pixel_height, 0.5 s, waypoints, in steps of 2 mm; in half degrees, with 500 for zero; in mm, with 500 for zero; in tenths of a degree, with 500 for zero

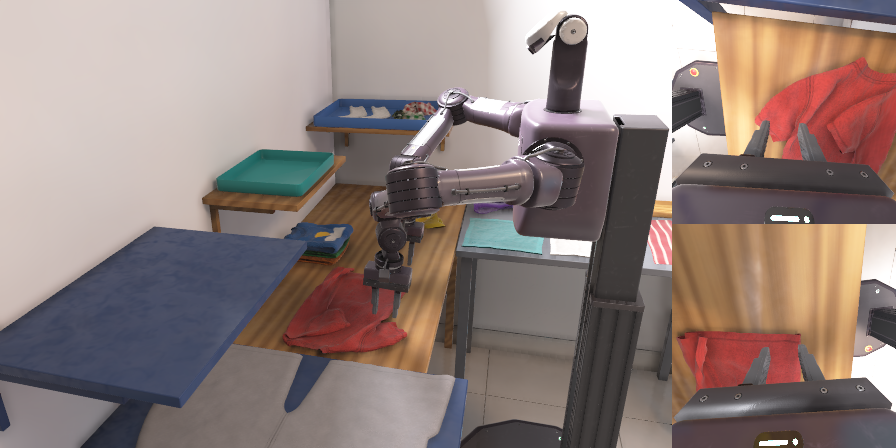R 172 765 1532, -5 100 2, 95 6 -32, 40. L 100 756 1232, -6 100 1, -95 -6 30, 40. Base. Camera 1624, -1 39 92, 100 3 0

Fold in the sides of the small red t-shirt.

R408270413498501494500 L405322413498500493500 B500500500
